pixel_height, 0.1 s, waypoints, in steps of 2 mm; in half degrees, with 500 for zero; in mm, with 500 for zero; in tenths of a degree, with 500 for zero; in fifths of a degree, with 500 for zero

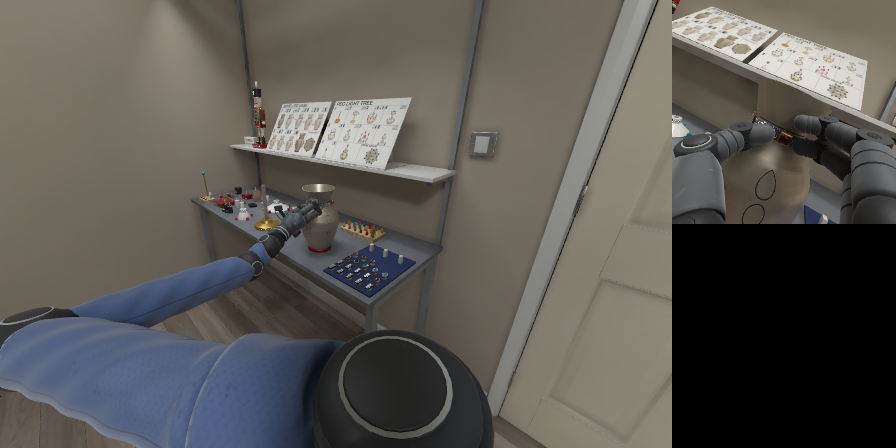R -98 317 965, 45 -28 85, 76 -37 -53, 21, tips 0 -23 159, 15 21 160, -15 21 160. Base. Head -72 22. Camera 1285, 0 38 92, 100 0 0

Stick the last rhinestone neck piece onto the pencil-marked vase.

R310202485500502500501t500500500i500500500m500500500 B500500500 E505501
